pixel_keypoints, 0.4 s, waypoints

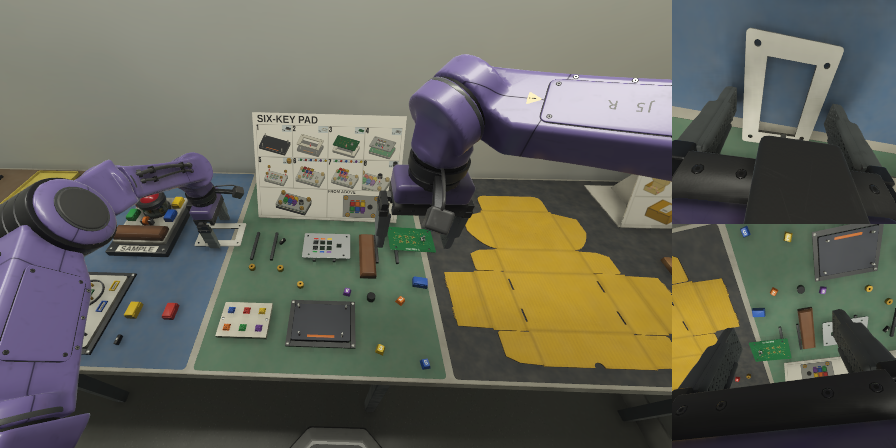R 122 20 441, 0 66 75, -100 -2 1, 94. L -335 17 804, 0 66 75, 0 -75 66, 94. Base. Camera 637, 0 -66 -75

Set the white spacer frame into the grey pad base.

R595428499 L369467511389490510379535511 B500500500
